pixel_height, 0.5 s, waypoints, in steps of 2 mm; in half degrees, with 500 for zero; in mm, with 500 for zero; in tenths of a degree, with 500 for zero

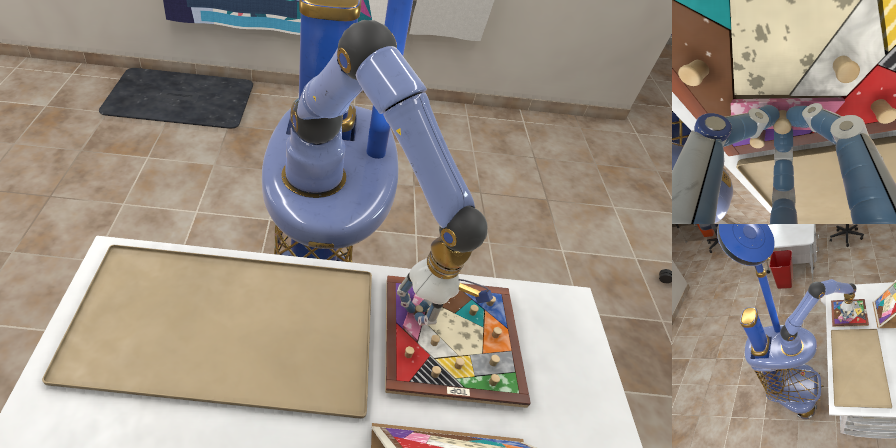R 222 835 592, -9 99 7, -77 -3 -64, 8, tips 0 -14 146, 10 6 145, -10 5 146. Base. Camera 1788, 5 72 70, 100 -7 0

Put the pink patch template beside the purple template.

R418311474499500498492t500512494i487491491m514491491 B500500500
